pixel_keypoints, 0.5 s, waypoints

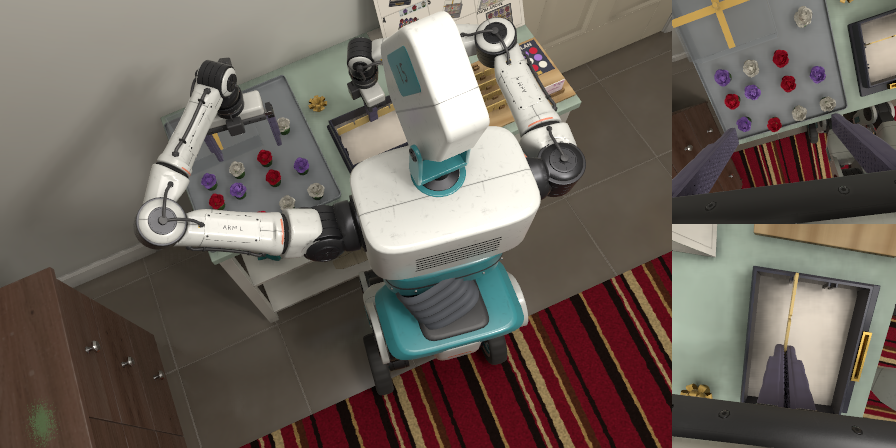R 97 -293 1630, 16 37 92, 39 83 -40, 2. L -201 -178 1400, 11 39 92, 96 -26 0, 128. Base. Camera 1461, -11 -39 -92

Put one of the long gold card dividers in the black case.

R532303508533338507536344509 L399341500 B500500500
